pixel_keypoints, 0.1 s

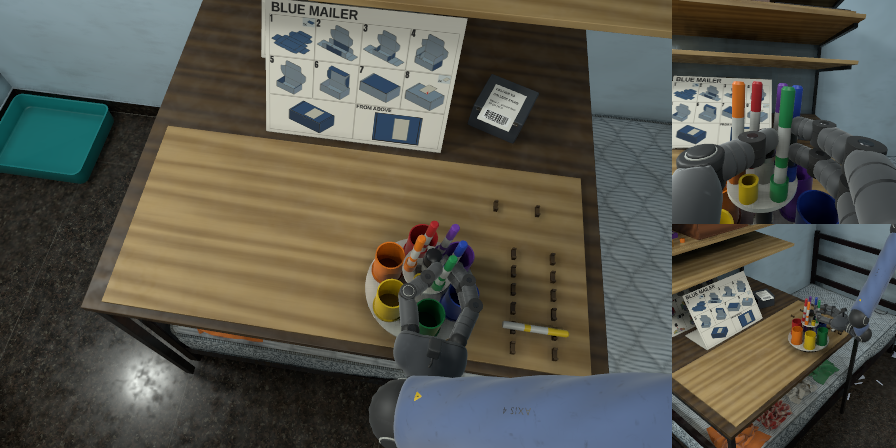R 180 86 847, 27 -87 42, 96 24 -11, 9, tips 0 -17 176, 15 16 178, -15 15 177. Base. Camera 1797, -1 -44 -90

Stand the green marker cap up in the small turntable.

R595678502603571501615576503t500508497i500493497m500495498 B500500500
